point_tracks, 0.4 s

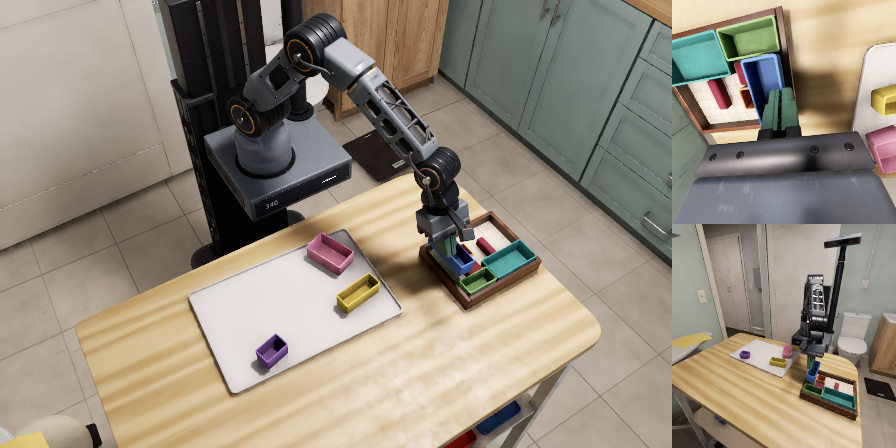R 231 50 1223, 19 82 54, -86 41 -32, 2. Base. Camera 1930, 0 -64 -77
0: (439.7, 198.7, 1.158)
1: (449.2, 244.5, 1.227)
2: (441.0, 248.8, 1.220)
base: (0.000, 0.000, 0.000)

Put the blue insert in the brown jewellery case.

0: (437.7, 207.7, 1.175)
1: (447.1, 251.9, 1.245)
2: (439.6, 256.0, 1.239)
